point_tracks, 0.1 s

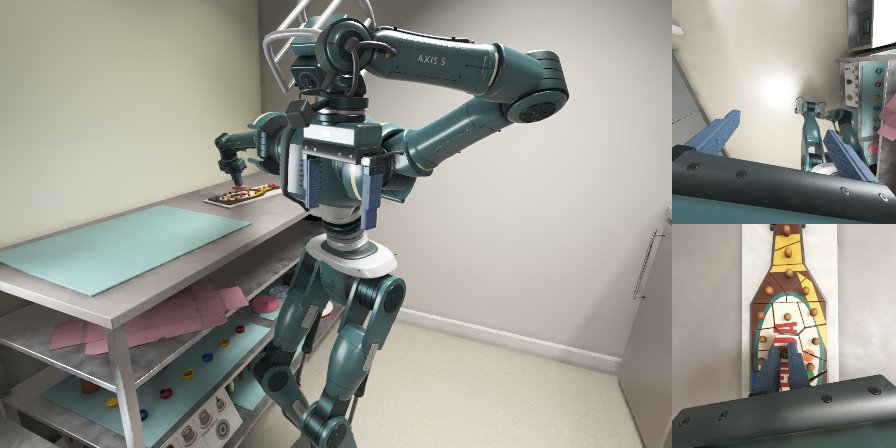R -442 -187 1738, 12 75 65, 93 14 -34, 11. L 3 -21 543, -3 95 32, -65 -26 71, 110. Base. Camera 1335, 3 -95 -32
0: (229.7, 159.1, 1.660)
1: (234.8, 181.4, 1.744)
2: (240.6, 182.2, 1.733)
10: (340.2, 120.8, 0.505)
11: (309.6, 198.3, 0.590)
12: (370.4, 219.8, 0.497)
base: (0.000, 0.000, 0.000)

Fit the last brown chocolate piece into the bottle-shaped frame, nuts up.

0: (230.0, 162.5, 1.668)
1: (235.6, 184.5, 1.751)
2: (241.0, 185.2, 1.741)
10: (340.1, 120.8, 0.505)
11: (309.6, 198.3, 0.589)
12: (370.4, 219.8, 0.497)
